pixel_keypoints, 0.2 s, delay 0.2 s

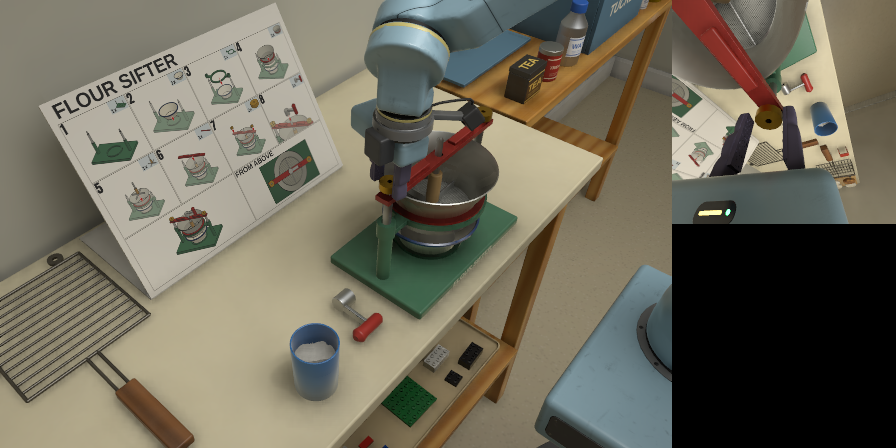R 76 -46 773, 0 74 68, 55 57 -61, 36. Camera 1509, 0 -73 -68

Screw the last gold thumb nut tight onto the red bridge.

R571313511542433492586439529
